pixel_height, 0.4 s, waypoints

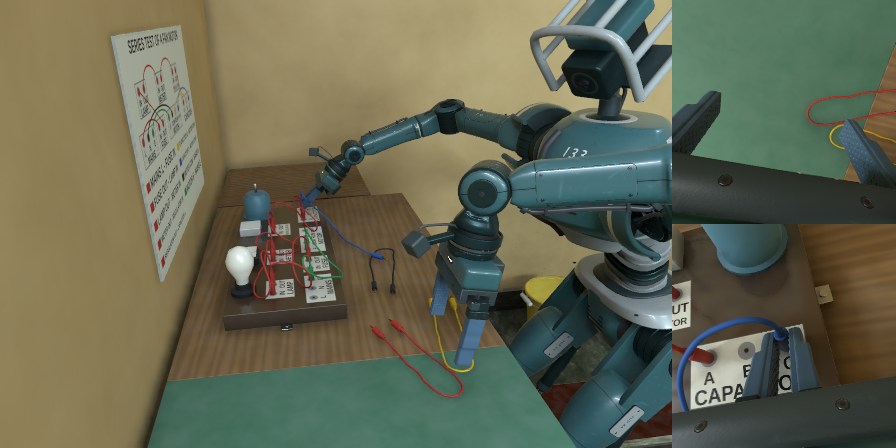R -120 538 1473, -71 70 -6, -10 -1 99, 11. L 137 421 614, -19 98 -1, -10 -1 100, 110. Base. Camera 595, -2 38 92, 100 5 0

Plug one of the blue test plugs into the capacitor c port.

R304202057500500497489 L447329174500500500500 B500500500
